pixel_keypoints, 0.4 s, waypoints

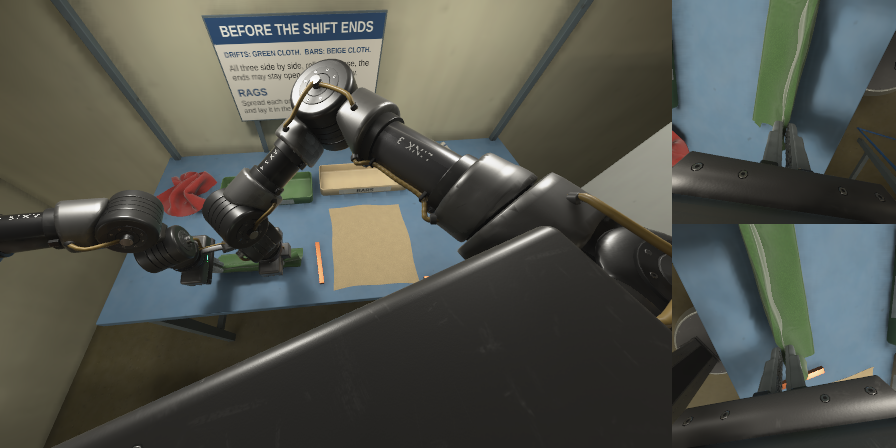R -159 102 633, -2 35 94, -9 -93 35, 7. L -327 120 620, -2 35 94, 10 93 -35, 7. Base. Head -23 57. Camera 669, 0 -54 -84

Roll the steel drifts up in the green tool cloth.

R434559514445575514445565509 L360574515384587515384577510 B500500500 E501500
